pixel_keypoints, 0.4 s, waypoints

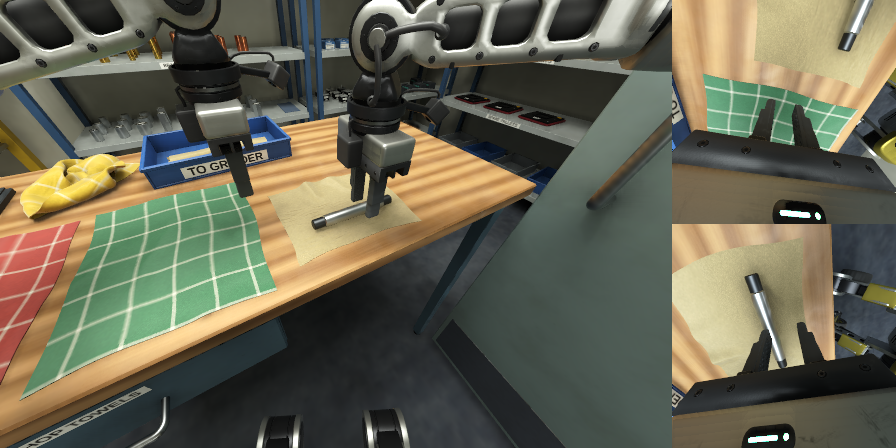R 47 -37 367, -1 73 68, 45 61 -65, 36. L -145 -64 348, -2 72 69, 45 62 -64, 25. Base. Head -3 43. Camera 1120, 0 -73 -68

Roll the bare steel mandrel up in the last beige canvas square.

R567350521544450509561473526 L411349430436489439429463446 B500500500 E501500
